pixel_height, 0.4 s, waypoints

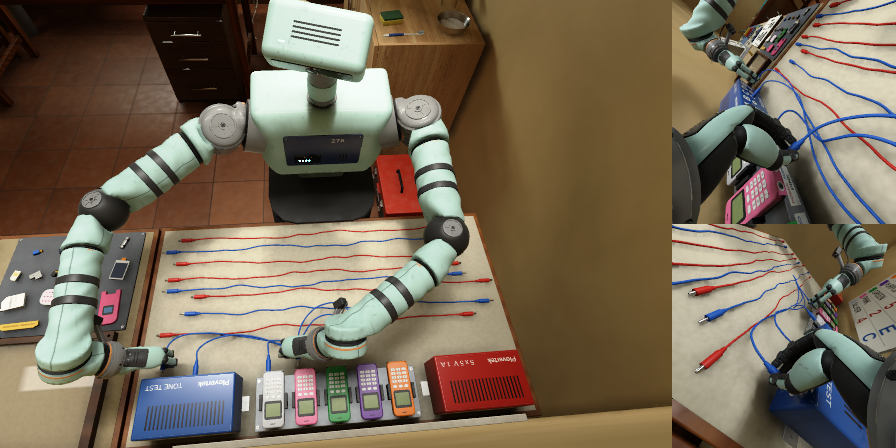R -344 839 141, 0 100 0, 100 0 8, 5, tips 13 29 104, 20 48 105, 5 47 105. L -55 838 164, 0 100 0, 100 0 8, 5, tips 12 -29 104, 20 -47 106, 5 -48 105. Base. Camera 892, 3 86 51, 100 -4 0

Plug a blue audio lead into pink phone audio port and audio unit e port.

R163361053500500500495t501515494i498492497m499492496 L296351054499500500495t502485494i498509497m499507497 B500500500
